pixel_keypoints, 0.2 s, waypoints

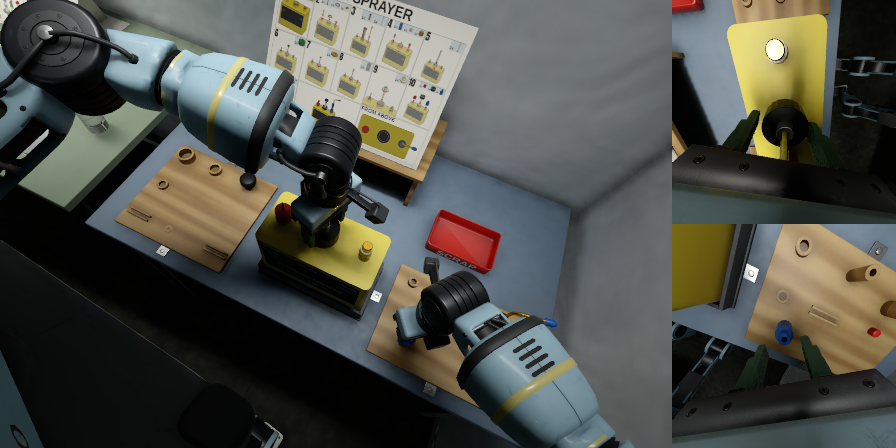R 153 207 672, -6 47 88, 98 -15 15, 46. L -21 6 631, -7 47 88, -70 61 -37, 66. Base. Camera 769, 6 -47 -88

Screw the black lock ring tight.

R597636500 L491450500475530497501478503 B500500500
